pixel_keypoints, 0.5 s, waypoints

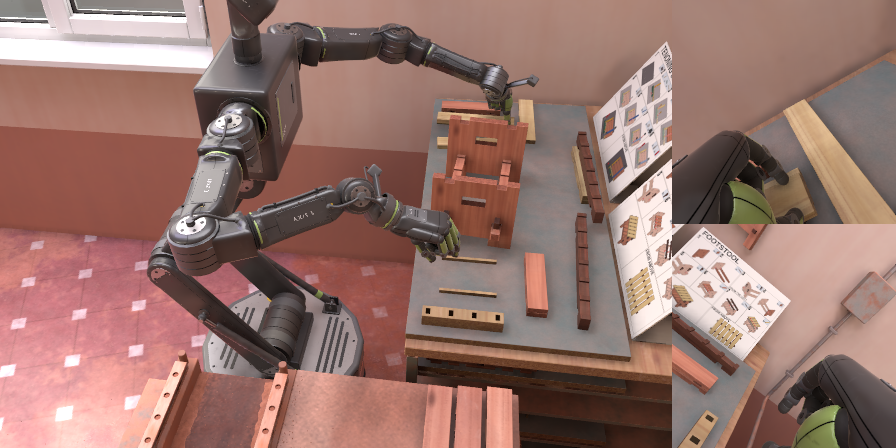R 207 58 1348, 38 73 57, 92 -22 -33, 17, tips 15 25 125, 15 69 126, 7 44 75, -10 40 66, -22 39 59. L 514 -315 2079, 26 74 62, -19 67 -72, 12, tips 16 -32 123, 16 -74 125, 7 -45 63, -10 -43 56, -22 -42 51. Base. Camera 1972, -4 -76 -65

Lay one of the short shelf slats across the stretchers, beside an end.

R588475501599546500615541502t500500500i499500500m500500500r500500500l500500500 L666282499669338501669332497t499495499i501518497m500500500r500500500l500500500 B500500500
